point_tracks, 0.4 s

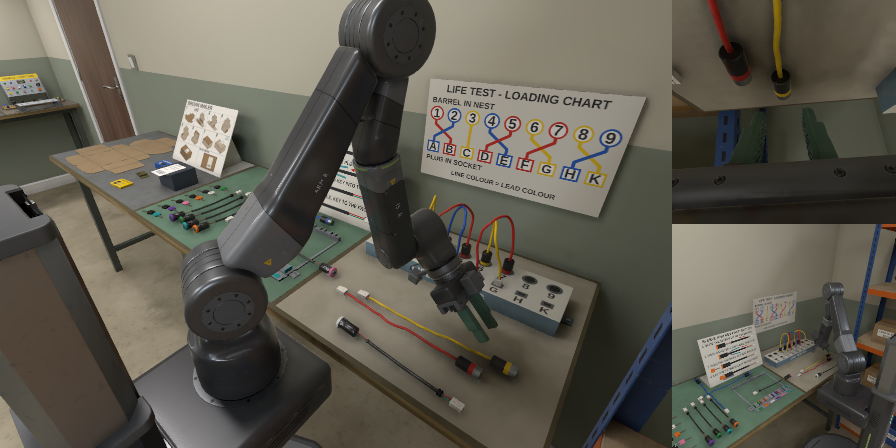R 288 202 682, 55 84 -4, 65 -40 65, 35. Base. Camera 605, -2 -86 -51
0: (449.7, 275.4, 0.687)
1: (479.0, 336.4, 0.664)
2: (489.8, 319.5, 0.700)
base: (0.000, 0.000, 0.000)

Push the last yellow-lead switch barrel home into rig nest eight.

0: (449.3, 277.9, 0.689)
1: (478.6, 338.7, 0.666)
2: (489.3, 321.8, 0.702)
